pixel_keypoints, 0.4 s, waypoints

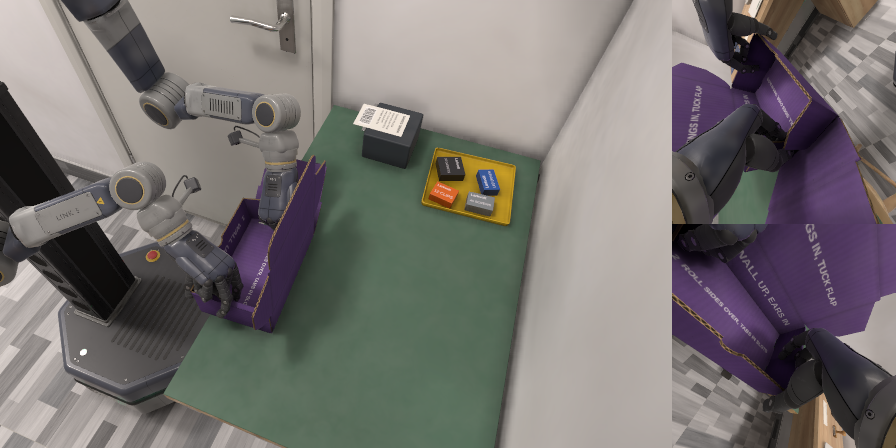R -213 134 810, -7 86 51, 95 22 -23, 47, tips 15 -5 124, 22 73 126, 5 40 64, -9 69 125, -21 37 55. L -96 9 935, 30 58 76, 33 -81 49, 0, tips 15 -38 124, 21 -51 126, 4 -49 125, -11 -46 119, -27 -48 108. Base. Camera 1605, 2 -59 -81

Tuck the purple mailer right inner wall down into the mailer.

R372537484362605499394622500t500500500i498500500m501501501r503499499l501499501 L428454508453502508449514509t499473487i498521490m500502499r500502498l499500500 B500500500
